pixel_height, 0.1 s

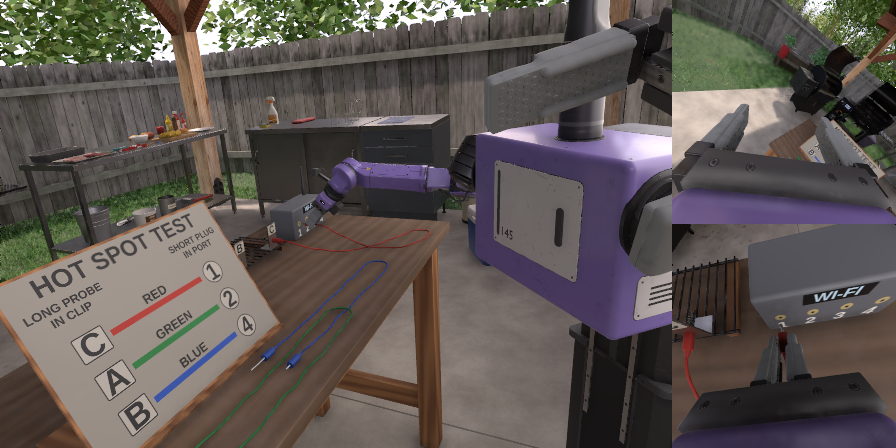R -118 453 1391, -60 74 30, 44 0 90, 12. L 97 43 194, -96 21 -16, -23 -37 90, 94. Base. Camera 515, -3 32 95, 100 9 0

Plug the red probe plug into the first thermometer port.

R311220062500500499488 L576152472
